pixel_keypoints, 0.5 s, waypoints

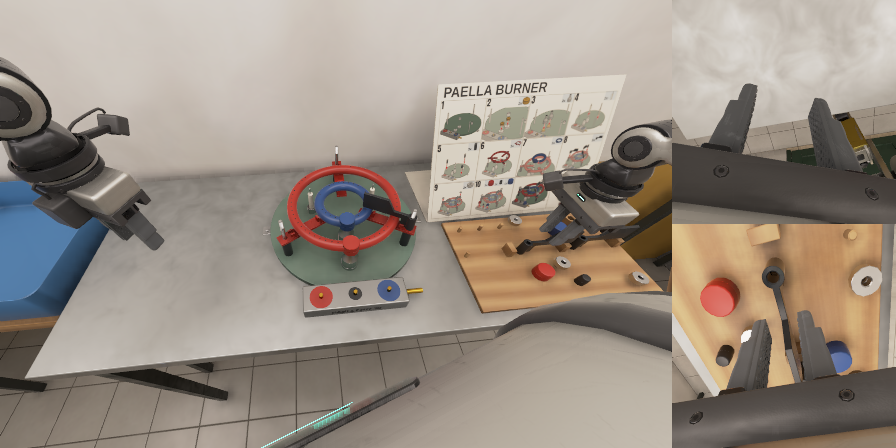R 445 19 518, 0 63 78, -9 -77 63, 24. L -297 18 381, 0 62 79, 94 26 -20, 45. Base. Head -22 52. Camera 1340, 0 -62 -78

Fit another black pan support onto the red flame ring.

R750466548712537542700511539 L239425501 B500500500
